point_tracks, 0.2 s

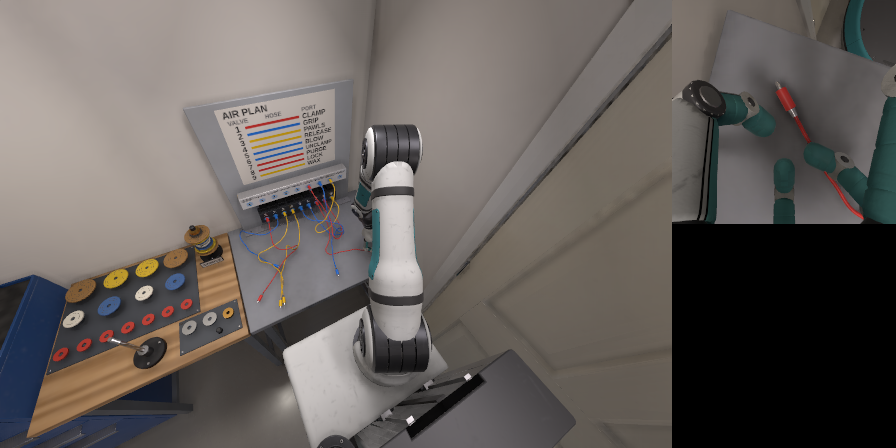R 198 96 996, 39 64 66, -91 15 39, 33, tips 0 -24 133, 113 -37 129, 14 20 133, -14 20 132, -113 -36 129. Base. Camera 880, 0 -64 -77
0: (371.8, 227.7, 0.917)
1: (385.4, 243.9, 0.986)
2: (373.6, 245.2, 1.007)
3: (0.000, -0.024, 0.133)
4: (0.113, -0.037, 0.129)
5: (0.014, 0.020, 0.133)
6: (-0.014, 0.020, 0.132)
7: (-0.113, -0.036, 0.129)
base: (0.000, 0.000, 0.000)

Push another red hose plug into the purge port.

0: (373.4, 229.5, 0.922)
1: (386.9, 245.7, 0.990)
2: (375.1, 246.9, 1.012)
3: (0.000, -0.025, 0.133)
